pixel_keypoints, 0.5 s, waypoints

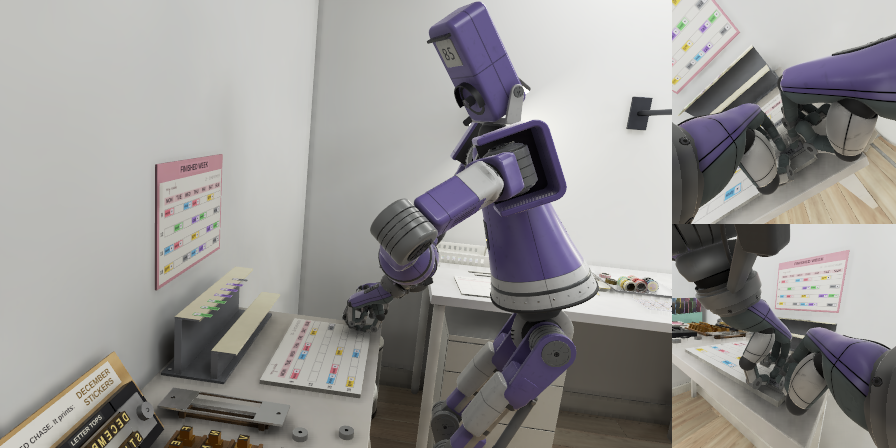R 69 244 1252, -37 80 -47, -82 -52 -25, 0, tips 21 44 80, 18 48 125, 6 43 74, -10 40 66. L 58 268 1226, -14 98 17, 98 16 -11, 1, tips 17 -34 107, 19 -55 108, 6 -43 69, -10 -41 61. Base. Camera 519, 8 -98 -21

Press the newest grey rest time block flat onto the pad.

R541592504529655504523650504t500500500i500500500m500500500r500500500 L530593501524663501519662500t501498499i501504499m500499499r500500501 B500500500
